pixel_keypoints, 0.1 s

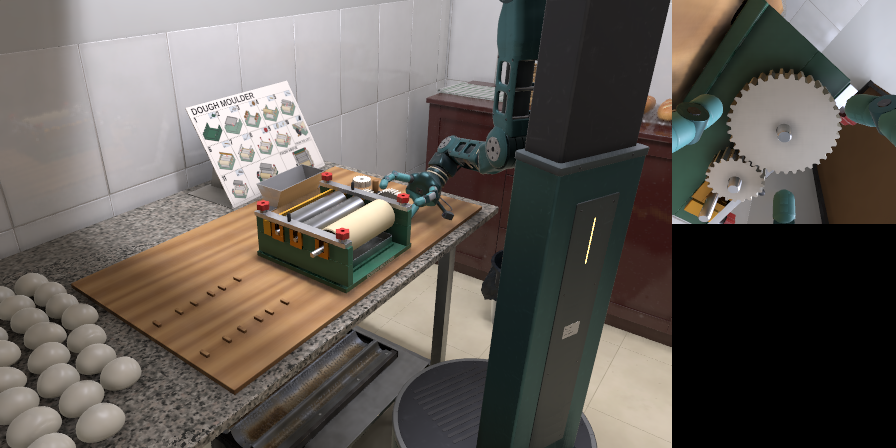R 153 -49 1332, -63 36 -69, 11 -83 -54, 97, tips 0 -57 152, 49 28 153, -49 28 153. Base. Camera 644, -1 -90 -44

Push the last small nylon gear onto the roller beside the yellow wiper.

R589444502558499503568433500t500499500i501500500m499500500 B500500500
